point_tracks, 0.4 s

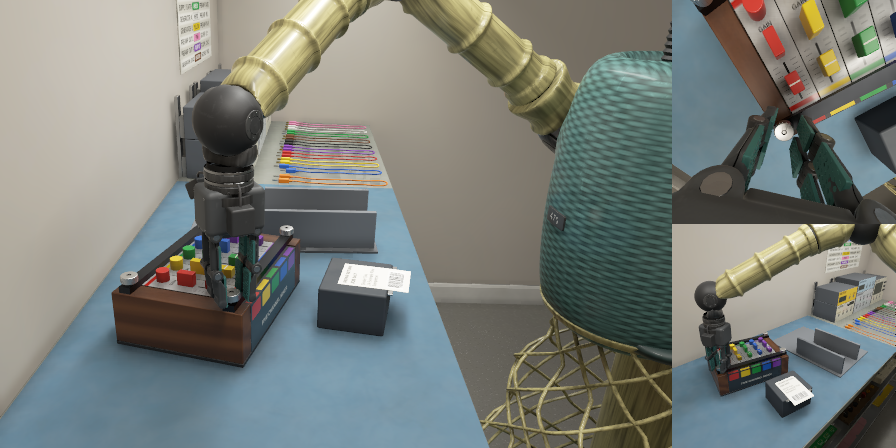R -146 86 789, -5 93 37, 86 -15 49, 28. Base. Camera 511, 4 -92 -38
0: (228.7, 203.5, 0.744)
1: (213.5, 288.1, 0.777)
2: (246.6, 281.1, 0.800)
base: (0.000, 0.000, 0.000)

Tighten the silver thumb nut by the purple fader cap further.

0: (232.9, 168.7, 0.742)
1: (220.3, 256.9, 0.770)
2: (247.8, 247.0, 0.804)
